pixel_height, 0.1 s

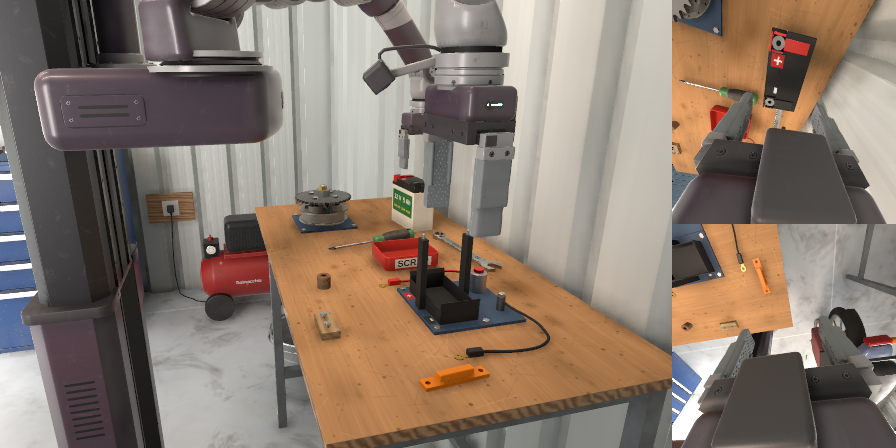R 126 137 469, 0 100 0, 24 0 -97, 94. L 212 222 1181, -1 100 -1, 94 1 35, 85. Base. Camera 395, 0 31 95, 100 1 0

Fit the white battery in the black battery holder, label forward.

R458208259 L419164167 B500500500
